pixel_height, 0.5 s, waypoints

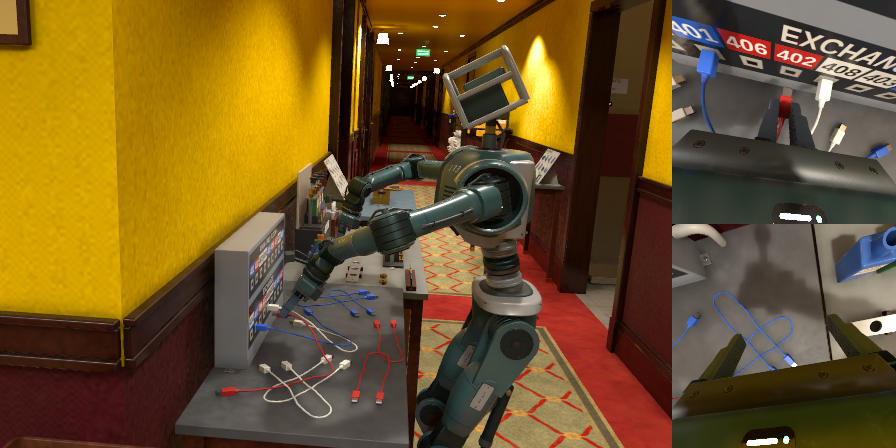R 19 487 2013, -33 94 3, 9 -1 100, 110. L -113 561 1563, -58 81 5, 9 0 100, 15. Base. Camera 645, 1 20 98, 100 -4 0

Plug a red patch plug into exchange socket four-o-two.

L275310084500500500485 B500500500
